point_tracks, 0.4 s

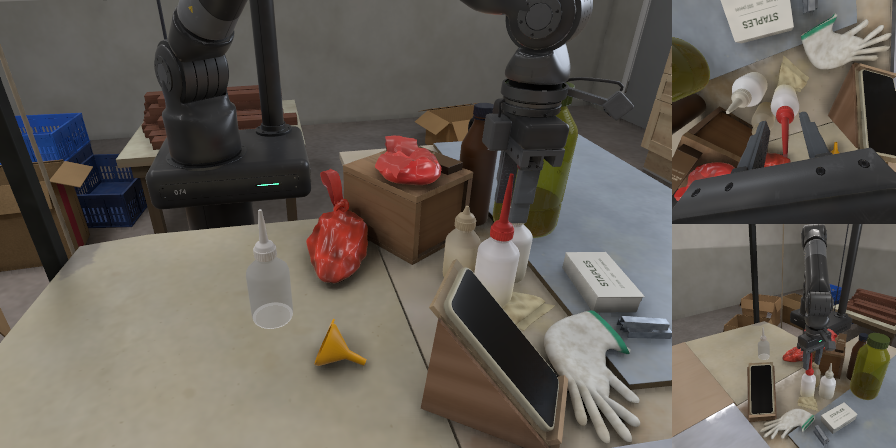R 224 -27 598, 1 86 50, 3 50 -86, 44. Camera 435, -3 -87 -49
0: (528.6, 109.6, 0.537)
1: (501.8, 191.2, 0.625)
2: (519.3, 214.2, 0.570)

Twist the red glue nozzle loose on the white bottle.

0: (522.9, 134.7, 0.552)
1: (497.8, 211.0, 0.640)
2: (514.4, 235.3, 0.585)
